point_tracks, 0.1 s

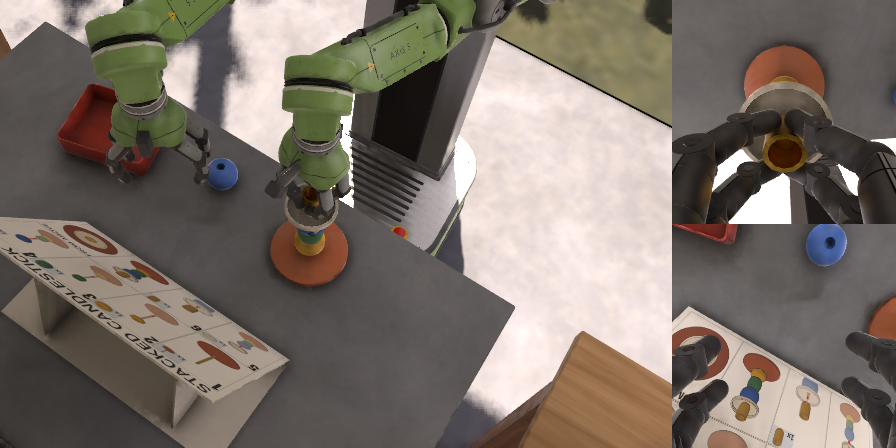R -249 -84 1008, -5 46 89, 100 1 6, 86, tips 18 -51 147, 18 51 147, -18 51 147, -18 -51 147. L -34 -40 1014, -6 46 89, -77 -59 26, 1, tips 20 8 146, 18 -10 146, -18 -6 145, -18 6 146. Base. Camera 1073, 5 -46 -89
0: (147.3, 115.1, 0.901)
1: (125.1, 164.4, 1.005)
2: (199.7, 165.3, 1.011)
3: (0.018, -0.051, 0.147)
4: (0.018, 0.051, 0.147)
5: (-0.018, 0.051, 0.147)
6: (-0.018, -0.051, 0.147)
10: (314.1, 150.0, 0.908)
11: (306.1, 191.4, 1.017)
12: (317.1, 199.9, 1.012)
13: (0.020, 0.008, 0.146)
14: (0.018, -0.010, 0.146)
15: (-0.018, -0.006, 0.145)
16: (-0.018, 0.006, 0.146)
base: (0.000, 0.000, 0.000)

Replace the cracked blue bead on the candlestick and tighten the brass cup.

0: (147.1, 115.2, 0.901)
1: (124.8, 164.5, 1.005)
2: (199.6, 165.4, 1.011)
10: (313.5, 150.1, 0.907)
11: (301.3, 188.2, 1.019)
12: (320.9, 203.3, 1.009)
13: (0.019, 0.018, 0.147)
14: (0.018, -0.018, 0.147)
15: (-0.018, -0.018, 0.146)
16: (-0.018, 0.018, 0.147)
